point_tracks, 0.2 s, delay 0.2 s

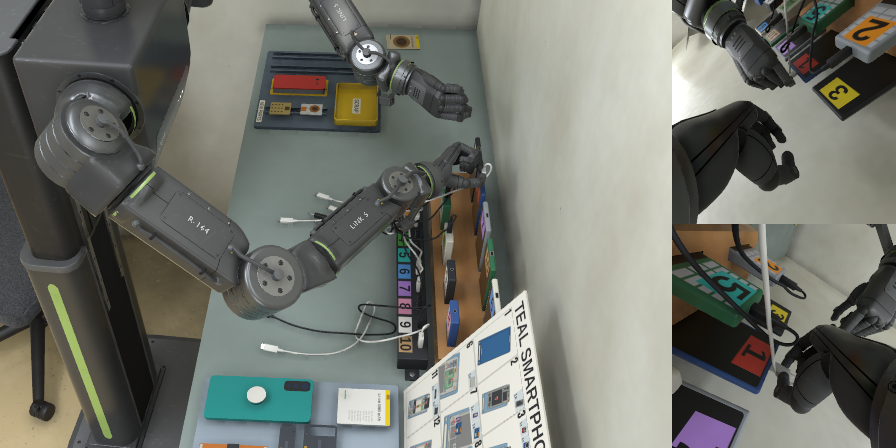R 264 -87 1406, 97 16 15, 3 -76 65, 0, tips 12 32 90, 15 49 92, 6 38 53, -8 36 47, -18 35 43. L 245 -218 1455, 98 1 19, -12 -70 70, 6, tips 14 -26 90, 15 -53 92, 5 -37 62, -9 -34 55, -18 -32 50. Base. Camera 1109, 0 -71 -71
0: (420.2, 161.6, 1.388)
1: (486.4, 177.8, 1.399)
2: (485.3, 169.5, 1.412)
3: (0.012, 0.032, 0.090)
4: (0.015, 0.049, 0.092)
5: (0.006, 0.038, 0.053)
6: (-0.008, 0.036, 0.047)
7: (-0.018, 0.035, 0.043)
10: (406.1, 100.0, 1.432)
11: (468.3, 98.5, 1.464)
12: (471.7, 107.0, 1.446)
13: (0.014, -0.026, 0.090)
14: (0.015, -0.053, 0.092)
15: (0.005, -0.037, 0.062)
16: (-0.009, -0.034, 0.055)
17: (-0.018, -0.032, 0.050)
base: (0.000, 0.000, 0.000)

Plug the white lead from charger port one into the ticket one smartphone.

0: (419.8, 161.4, 1.389)
1: (486.0, 177.9, 1.400)
2: (484.9, 168.9, 1.414)
3: (0.015, 0.024, 0.091)
4: (0.014, 0.054, 0.091)
5: (0.006, 0.037, 0.061)
6: (-0.008, 0.034, 0.054)
7: (-0.018, 0.034, 0.048)
10: (405.8, 100.0, 1.433)
11: (468.0, 98.4, 1.464)
12: (471.5, 107.0, 1.446)
14: (0.015, -0.053, 0.091)
17: (-0.018, -0.033, 0.049)
